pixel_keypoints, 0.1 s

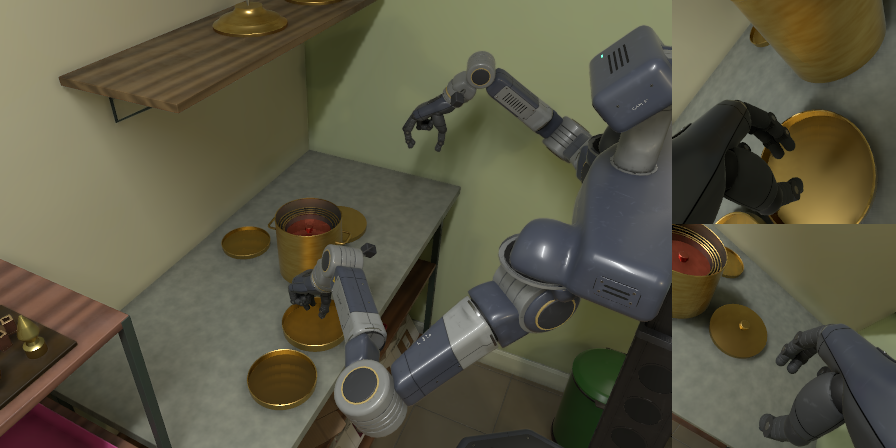R 229 -206 1451, 1 82 58, -92 -22 33, 54, tips 15 12 125, 24 81 125, 6 81 125, -10 40 66, -21 39 59. L -46 192 1284, 3 82 57, 67 41 -62, 28, tips 15 -25 124, 24 -69 125, 7 -68 125, -10 -40 66, -21 -39 60. Base. Camera 970, -1 -81 -58

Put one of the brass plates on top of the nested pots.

R591315500602383499572376501t500500500i500500500m500501500r500500500l500500500 L476563500487633498471615502t500502500i500498500m500498500r500500500l500500499 B500500500
